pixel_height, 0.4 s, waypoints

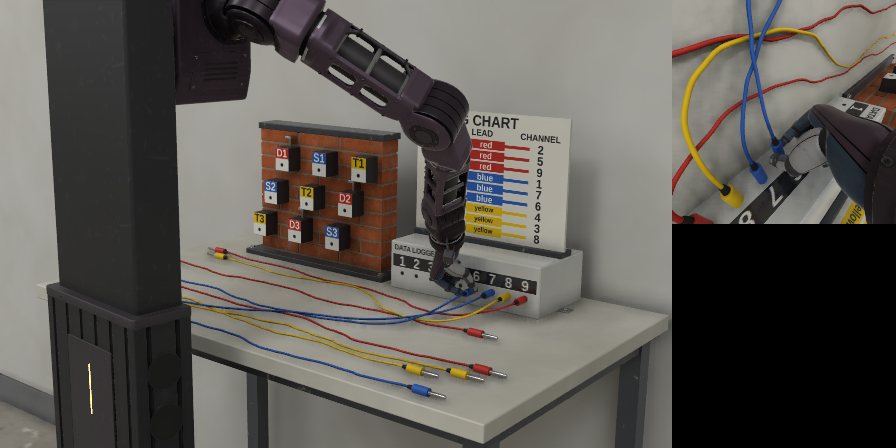R 250 523 1788, 71 67 21, -65 51 57, 5, tips 13 27 104, 13 52 106, 6 38 52, -9 36 47, -19 35 43. Base. Camera 561, 0 22 98, 100 0 0

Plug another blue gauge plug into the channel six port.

R464290039500499500503t501497500i500502500m500499504r500499503l501499502 B500500500
